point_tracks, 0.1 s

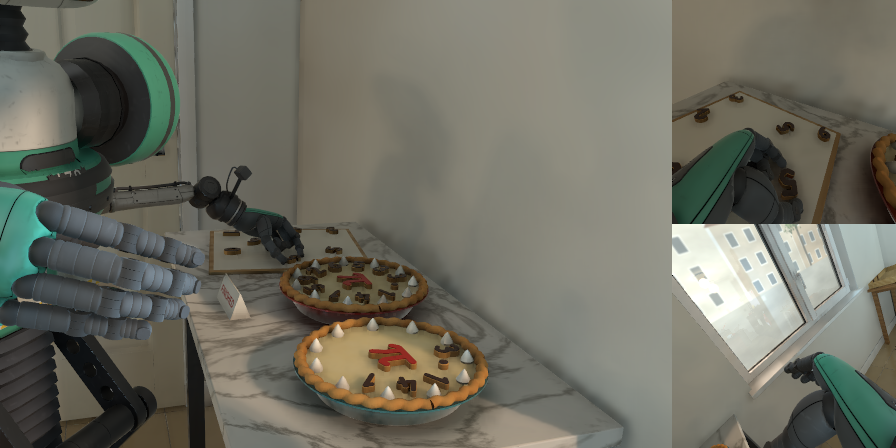R -139 18 468, 62 22 75, 75 13 -65, 96, tips 15 -12 123, 21 106 124, 4 106 125, -13 107 122, -28 104 102. L -95 65 1454, 55 81 -19, -57 20 -80, 27, tips 15 -18 124, 15 -76 125, 6 -44 74, -10 -40 66, -21 -39 60. Base. Camera 473, 3 -96 -27
0: (-55.7, 208.8, 0.377)
1: (86.0, 237.4, 0.506)
2: (181.3, 264.2, 0.430)
3: (0.015, -0.012, 0.123)
4: (0.021, 0.106, 0.124)
5: (0.004, 0.106, 0.125)
6: (-0.013, 0.107, 0.122)
7: (-0.028, 0.104, 0.102)
10: (259.8, 207.8, 1.477)
11: (282.9, 256.6, 1.435)
12: (296.8, 251.4, 1.472)
13: (0.015, -0.018, 0.124)
14: (0.015, -0.076, 0.125)
15: (0.006, -0.044, 0.074)
16: (-0.010, -0.040, 0.066)
17: (-0.021, -0.039, 0.060)
base: (0.000, 0.000, 0.000)

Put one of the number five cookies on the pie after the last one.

0: (-55.0, 208.7, 0.377)
1: (86.4, 237.3, 0.506)
2: (181.8, 264.2, 0.430)
10: (259.9, 208.0, 1.477)
11: (283.9, 256.4, 1.438)
12: (296.0, 251.9, 1.470)
13: (0.014, -0.023, 0.124)
14: (0.015, -0.072, 0.125)
17: (-0.021, -0.039, 0.059)
